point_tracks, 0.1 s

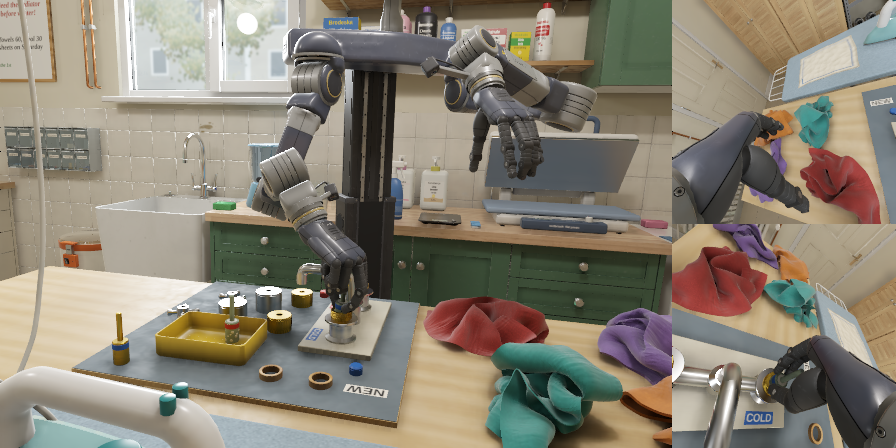R 10 129 764, -3 98 18, 82 13 -55, 13, tips 21 32 124, 25 61 126, 6 60 125, -10 41 57, -22 41 52. L 265 -94 778, -3 98 19, -28 -19 94, 96, tips 15 12 123, 21 -106 124, 4 -106 125, -13 -107 122, -28 -104 102. Base. Camera 352, 3 -98 -18
0: (343.1, 229.9, 0.742)
1: (332.6, 298.7, 0.773)
2: (349.3, 303.1, 0.755)
3: (0.021, 0.032, 0.124)
4: (0.025, 0.061, 0.126)
5: (0.006, 0.060, 0.125)
6: (-0.010, 0.041, 0.057)
7: (-0.022, 0.041, 0.052)
10: (498.8, 93.5, 0.756)
11: (472.9, 164.8, 0.833)
12: (514.5, 169.7, 0.723)
13: (0.015, 0.012, 0.123)
14: (0.021, -0.106, 0.124)
15: (0.004, -0.106, 0.125)
16: (-0.013, -0.107, 0.122)
17: (-0.028, -0.104, 0.102)
base: (0.000, 0.000, 0.000)

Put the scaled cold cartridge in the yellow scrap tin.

0: (343.3, 227.3, 0.743)
1: (335.3, 297.6, 0.767)
2: (347.1, 298.9, 0.763)
3: (0.016, 0.059, 0.112)
4: (0.021, 0.045, 0.120)
5: (0.006, 0.047, 0.119)
6: (-0.010, 0.042, 0.056)
7: (-0.021, 0.041, 0.052)
10: (498.7, 93.3, 0.756)
11: (472.9, 164.6, 0.833)
12: (514.4, 169.5, 0.724)
